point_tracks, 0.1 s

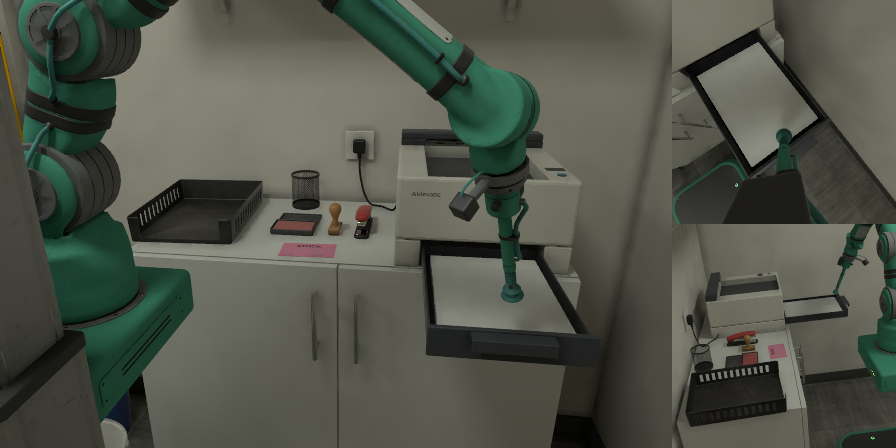R 265 107 757, 27 78 56, 82 12 -55, 40. Camera 1266, 0 -94 -35
0: (505.2, 232.4, 0.690)
1: (491.4, 290.1, 0.774)
2: (532.1, 298.0, 0.741)

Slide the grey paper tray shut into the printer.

0: (505.3, 251.0, 0.644)
1: (497.8, 303.9, 0.734)
2: (539.6, 315.1, 0.696)
